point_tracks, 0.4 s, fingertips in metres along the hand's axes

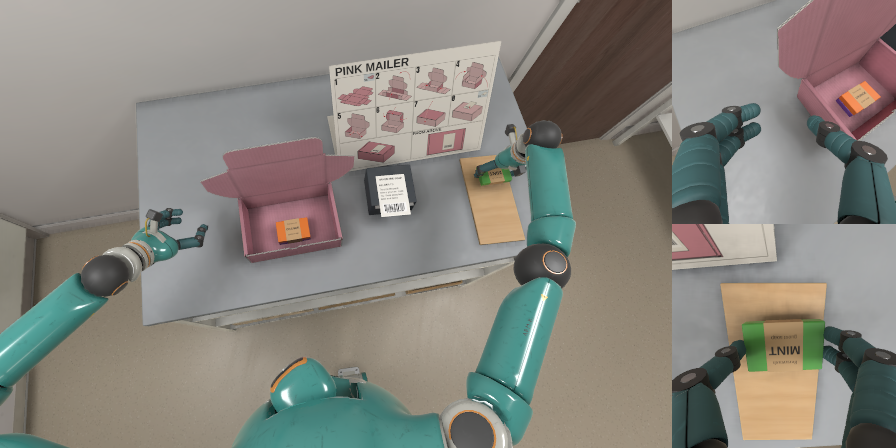R 440 -145 1050, -2 18 98, 99 -16 5, 80, tips 0 -49 146, 12 49 147, -12 48 147. L -335 -2 869, 28 -39 88, 91 39 -12, 50, tips 0 34 145, 12 -33 146, -12 -33 146. Base. Camera 1852, 1 -31 -95
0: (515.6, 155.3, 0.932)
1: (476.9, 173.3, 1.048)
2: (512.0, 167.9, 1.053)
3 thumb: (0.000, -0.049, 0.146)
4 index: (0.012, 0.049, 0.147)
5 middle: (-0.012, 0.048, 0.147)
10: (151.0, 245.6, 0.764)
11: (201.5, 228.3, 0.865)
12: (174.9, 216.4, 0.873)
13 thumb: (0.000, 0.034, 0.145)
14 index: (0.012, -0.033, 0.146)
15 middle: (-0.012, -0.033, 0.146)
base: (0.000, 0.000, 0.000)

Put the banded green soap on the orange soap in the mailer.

0: (521.6, 149.0, 0.902)
1: (483.8, 167.8, 1.018)
2: (514.5, 163.1, 1.022)
3 thumb: (0.000, -0.035, 0.145)
4 index: (0.012, 0.037, 0.147)
5 middle: (-0.012, 0.037, 0.147)
10: (150.9, 245.8, 0.763)
11: (201.5, 228.4, 0.864)
12: (174.7, 216.5, 0.873)
